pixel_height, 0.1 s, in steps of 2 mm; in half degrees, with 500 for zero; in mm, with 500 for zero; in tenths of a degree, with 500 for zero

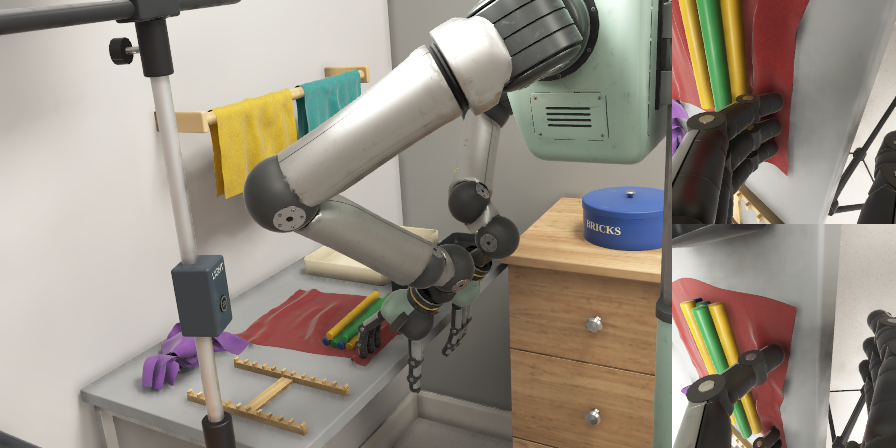R 115 625 1307, -54 77 35, 64 64 -42, 65, tips 0 -9 143, 23 74 147, 0 74 147, -23 74 147. L 14 624 1185, -54 76 35, 64 65 -42, 83, tips 0 91 136, 23 -10 147, 0 -10 147, -23 -11 147. Base. Camera 1393, -3 31 95, 100 9 0

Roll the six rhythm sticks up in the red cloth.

R425316384500500500499t500500500i500499500m500499500r500500500 L380350384500500500499t500500500i500500500m500500500r500501500 B500500500
